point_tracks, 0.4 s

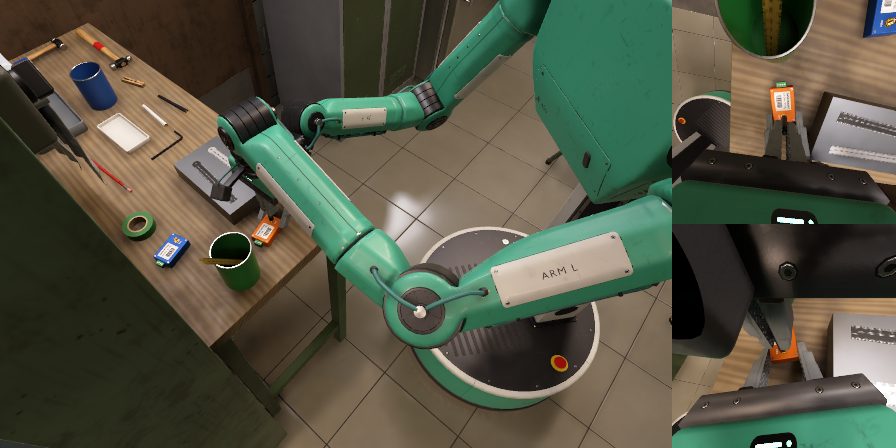R -128 -12 855, -31 94 15, -90 -34 27, 39. L -131 -33 813, 2 56 83, -75 -54 38, 7. Base. Camera 722, -2 -55 -83
0: (289.8, 160.9, 0.836)
1: (285.0, 222.1, 0.847)
2: (260.2, 212.3, 0.863)
10: (257.0, 164.2, 0.714)
11: (263.0, 202.2, 0.819)
12: (272.6, 209.5, 0.808)
base: (0.000, 0.000, 0.000)

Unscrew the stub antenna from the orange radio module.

0: (290.1, 161.1, 0.836)
1: (283.6, 221.6, 0.848)
2: (262.4, 213.3, 0.861)
10: (257.6, 164.3, 0.715)
11: (262.7, 206.5, 0.814)
12: (273.0, 205.3, 0.815)
